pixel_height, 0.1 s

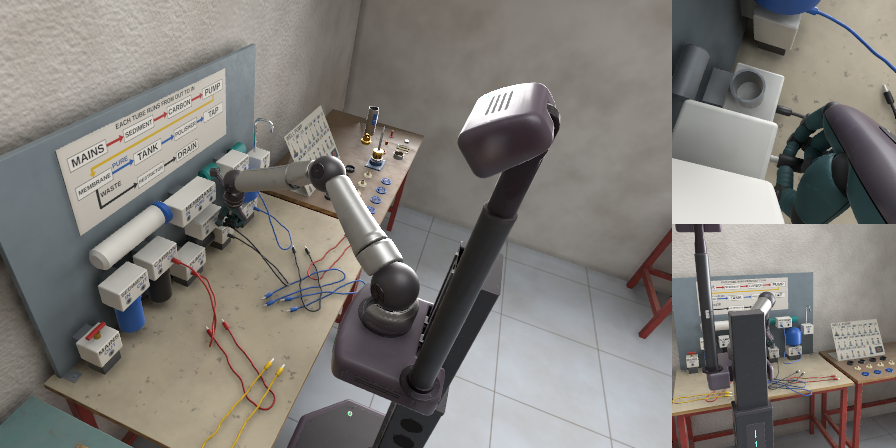R -265 1001 1180, -48 84 -27, 45 49 74, 0, tips 17 39 105, 18 60 107, 7 44 63, -10 42 56, -22 41 51. Base. Camera 1161, 9 62 78, 99 -14 0

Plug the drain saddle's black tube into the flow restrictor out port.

R217225164500500500500t506528476i508469474m500501500r500500500l500501499 B500500500
